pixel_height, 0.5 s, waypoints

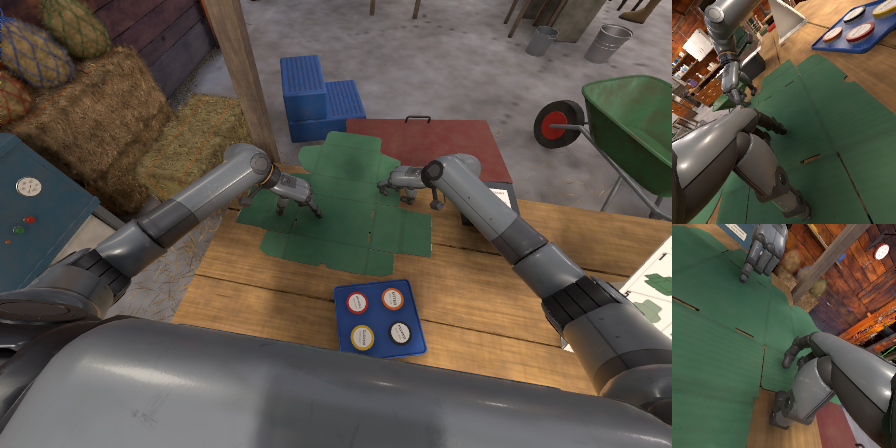R 178 633 481, -6 99 11, -85 -11 51, 20, tips 17 21 108, 26 73 110, 6 44 73, -13 40 65. L -101 621 416, 2 100 1, -100 2 -2, 69, tips 17 14 121, 28 -100 125, 6 -44 75, -13 -40 67. Base. Head 9 59. Camera 636, 0 86 52, 100 0 0

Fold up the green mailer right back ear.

R393196000500500500519t500485502i501507500m500500502r500500502 L299214003499500500484t503494501i499510501m500501500r500500500 B500500500
